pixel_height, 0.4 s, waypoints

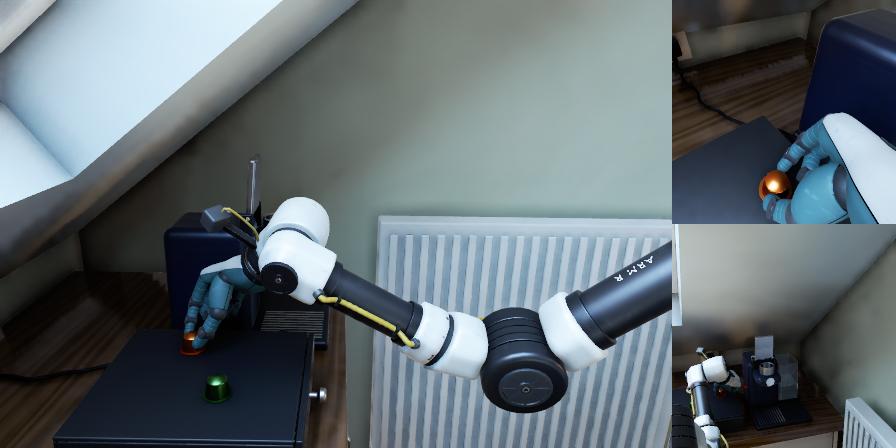R -194 358 641, -42 87 -26, -53 0 85, 13, tips 15 27 124, 15 67 125, 6 43 74, -10 40 66, -21 40 60. Camera 441, 0 29 96, 100 -1 0

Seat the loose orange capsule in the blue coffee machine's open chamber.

R194332083500500500487t500507498i501492498m500500498r500500498l500500498
